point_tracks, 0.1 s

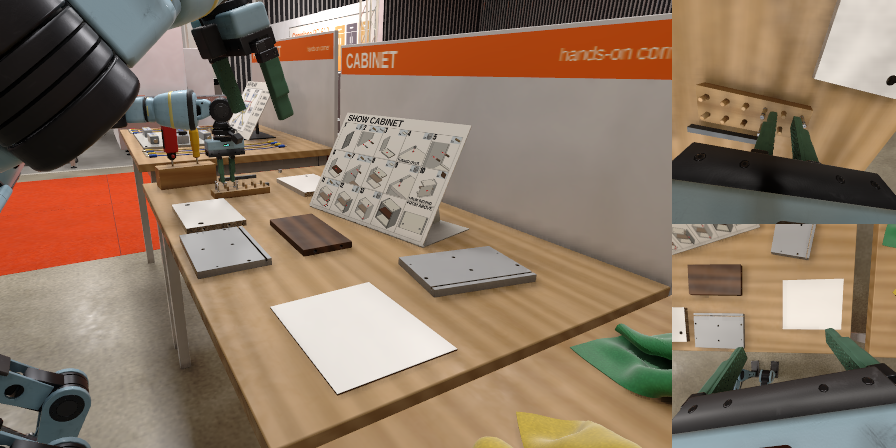R -106 -161 590, 25 82 52, 66 25 -71, 110. L -341 -144 1356, 0 94 33, -88 16 -45, 20. Base. Camera 1139, 1 -94 -33
0: (223.4, 10.7, 0.527)
1: (234.1, 102.3, 0.636)
2: (284.6, 107.9, 0.544)
10: (223.1, 138.5, 1.316)
11: (219.9, 177.8, 1.347)
12: (232.7, 176.3, 1.365)
base: (0.000, 0.000, 0.000)

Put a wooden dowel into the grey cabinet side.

0: (223.7, 10.7, 0.528)
1: (234.2, 102.3, 0.636)
2: (284.8, 107.9, 0.544)
10: (223.8, 144.9, 1.323)
11: (220.6, 183.8, 1.354)
12: (233.3, 182.3, 1.372)
